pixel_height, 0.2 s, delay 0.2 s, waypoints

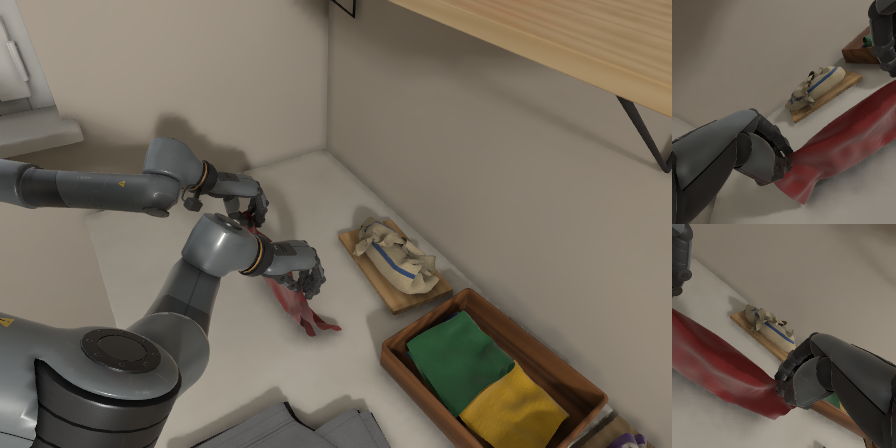R -50 614 565, 14 99 8, 85 -16 50, 0, tips 17 43 121, 24 56 124, 6 55 124, -13 52 121. L -160 614 739, 13 99 7, -85 14 -51, 0, tips 17 -43 121, 24 -58 124, 6 -58 124, -13 -53 121. Camera 740, 2 64 77, 100 -3 0

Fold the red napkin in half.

R282298106503500493500t502514494i499489496m500496499r500500500 L237233107504500494500t503487494i499511496m500504498r500500500
